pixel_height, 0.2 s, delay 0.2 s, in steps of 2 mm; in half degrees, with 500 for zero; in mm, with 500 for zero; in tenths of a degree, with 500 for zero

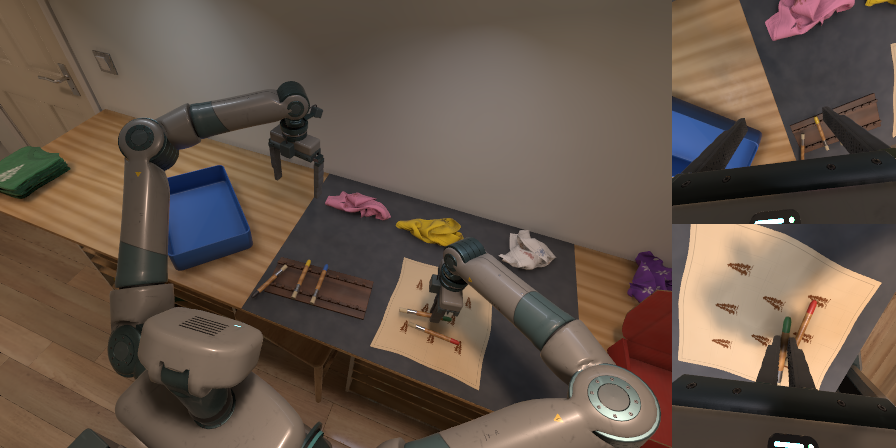R 295 866 465, -1 100 0, -20 0 -98, 13. L -87 693 781, 0 100 0, 85 0 -52, 128. Base. Camera 1820, 3 74 67, 100 -3 0

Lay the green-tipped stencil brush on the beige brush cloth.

R445318474500524500497 L297183564
